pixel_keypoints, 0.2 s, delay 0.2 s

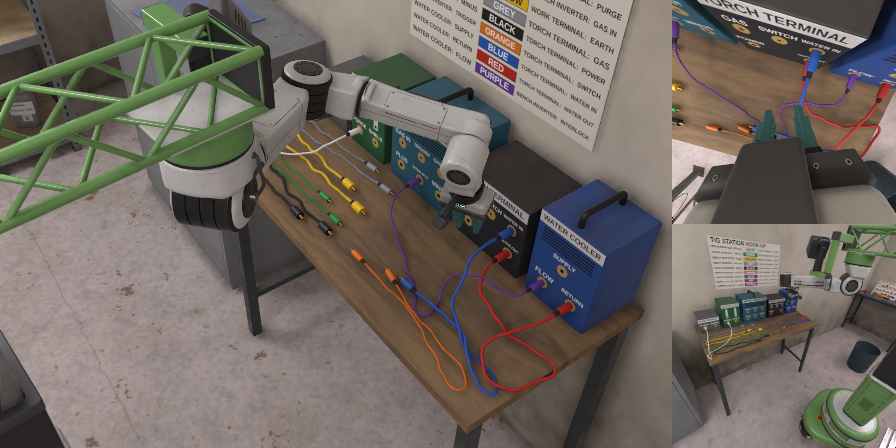R 278 -3 1563, 19 50 85, 86 32 -38, 28. Base. Camera 2085, -2 -73 -68

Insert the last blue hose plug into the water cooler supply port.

R602463496587505494608506504 B500500500
